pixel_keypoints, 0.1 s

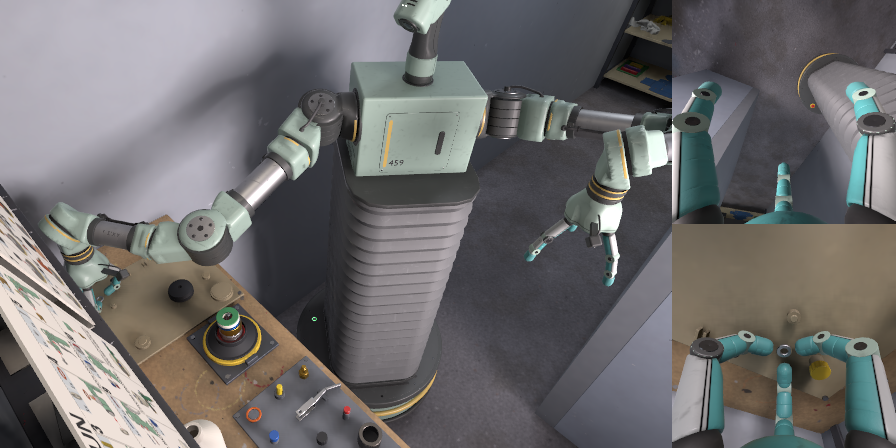R -548 174 1114, -6 72 69, -69 47 -55, 28, tips 0 -22 132, 19 11 133, -19 11 132. L 456 55 939, -5 72 70, -99 5 -13, 142, tips 0 82 147, 71 -41 147, -71 -41 147. Base. Camera 929, 5 -72 -69

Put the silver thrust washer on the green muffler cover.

R249561502276602504253622501t500500500i500500500m500500500 L757473500692545500769537500 B500500500
